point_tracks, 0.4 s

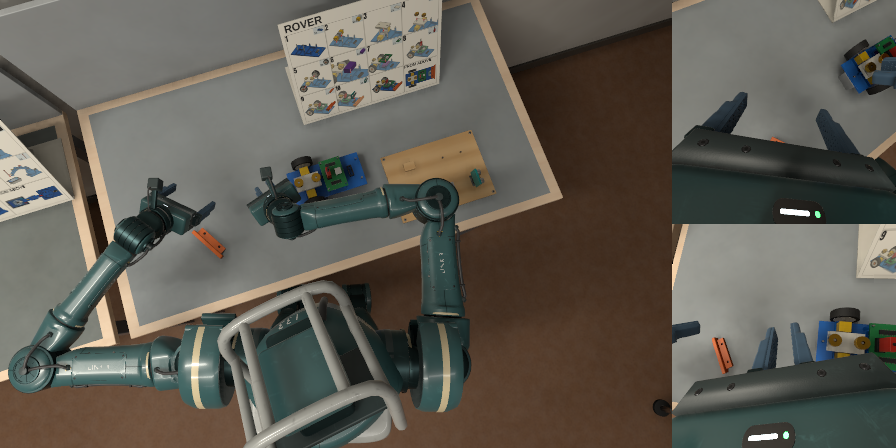R -176 -87 1070, -37 -38 84, 82 -57 10, 20. L -352 -64 1061, 26 -42 87, 91 42 -7, 97. Base. Camera 2008, 0 -17 -99
0: (276.0, 204.7, 0.968)
1: (256.6, 192.2, 1.067)
2: (270.1, 183.1, 1.072)
10: (160.3, 216.6, 0.956)
11: (211.6, 206.6, 1.057)
12: (169.1, 186.8, 1.065)
base: (0.000, 0.000, 0.000)

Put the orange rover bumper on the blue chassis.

0: (276.2, 204.7, 0.968)
1: (256.7, 192.1, 1.067)
2: (270.3, 183.0, 1.072)
10: (160.5, 216.6, 0.956)
11: (211.8, 206.6, 1.057)
12: (169.3, 186.8, 1.065)
base: (-0.011, 0.022, 0.210)
